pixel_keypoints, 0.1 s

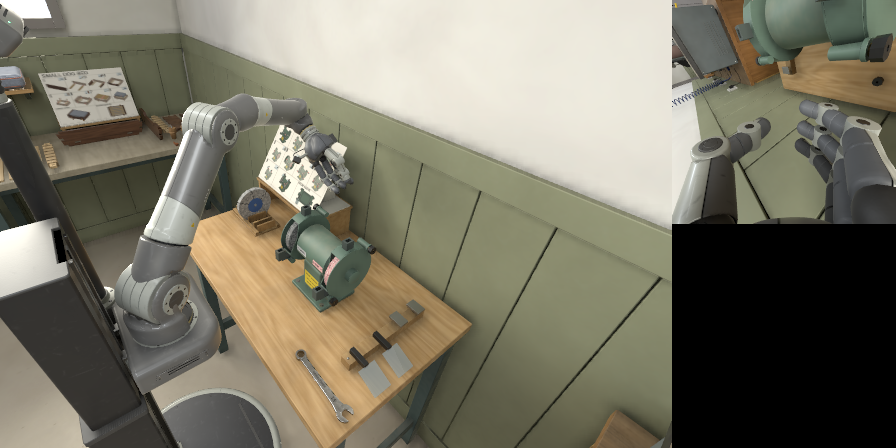R 24 -143 1109, 59 81 -5, -20 20 96, 35, tips 0 -31 176, 30 28 178, 0 28 178, -30 28 178. Base. Camera 882, 5 -81 -58

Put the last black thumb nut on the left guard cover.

R495397496518440504511447511t500500500i500500500m500501500r500500500
